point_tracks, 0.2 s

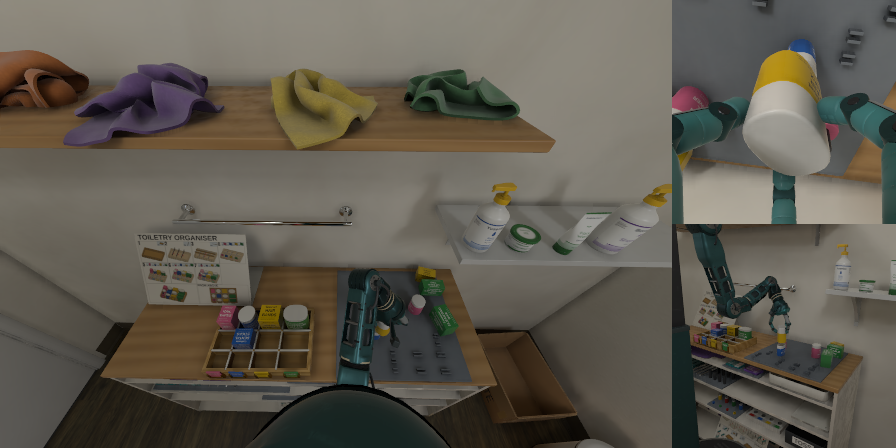R 152 297 737, 7 57 82, -90 -31 29, 53, tips 0 -35 152, 31 18 152, -29 17 151. Base. Head 8 44. Camera 884, 0 -72 -69
0: (386.4, 305.0, 0.639)
1: (393.3, 320.3, 0.726)
2: (371.4, 310.6, 0.748)
3: (0.000, -0.035, 0.152)
4: (0.031, 0.018, 0.152)
5: (-0.029, 0.017, 0.151)
base: (0.000, 0.000, 0.000)
head: (0.139, 0.767)

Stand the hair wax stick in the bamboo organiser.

0: (365.9, 307.8, 0.631)
1: (371.5, 319.5, 0.726)
2: (353.3, 315.5, 0.734)
3: (0.000, -0.024, 0.148)
4: (0.015, 0.009, 0.146)
5: (-0.016, 0.009, 0.146)
